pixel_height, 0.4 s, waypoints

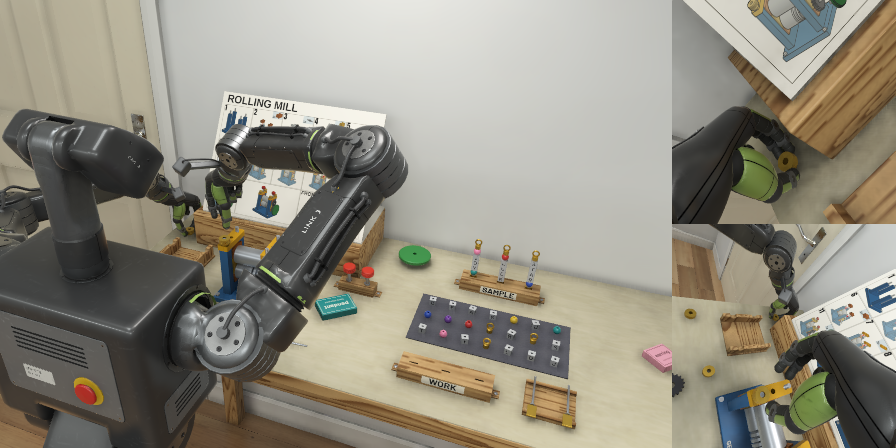R -227 614 1063, 0 100 0, -45 0 89, 35, tips 15 22 124, 24 72 126, 6 71 126, -10 40 66, -21 39 60. L -374 806 1328, 0 100 1, -58 0 -82, 16, tips 16 -32 124, 23 -64 125, 7 -64 125, -10 -40 62, -21 -39 57. Base. Camera 821, 1 51 86, 100 -2 0

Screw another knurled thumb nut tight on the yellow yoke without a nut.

R222216208500500500501t500500500i499501500m500500500r500500500l500500500 L188228015499500501485t501486496i499508498m500508497r500500495l500499497 B500500500
